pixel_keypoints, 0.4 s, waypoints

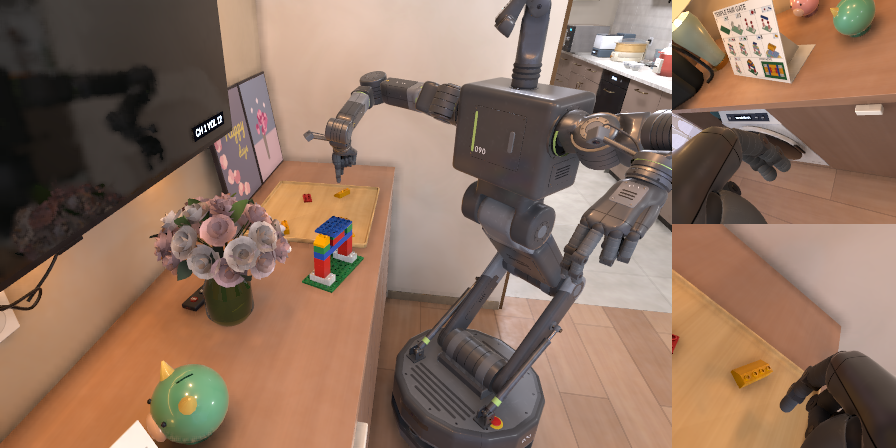R 16 -171 1476, 2 86 51, 17 -51 84, 33, tips 16 14 124, 16 79 126, 7 45 63, -10 41 57, -22 41 51. L 394 62 655, 0 88 47, 84 -25 47, 77, tips 15 0 124, 24 -93 126, 6 -93 125, -10 -40 66, -21 -39 60. Base. Camera 692, 0 -88 -47

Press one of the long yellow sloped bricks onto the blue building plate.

R505385601499433596510426593t500500500i500501500m500500500r500501499l500500500 L775453500766544498734571501t500500500i500499500m500500500r500500499l500500500 B500500500
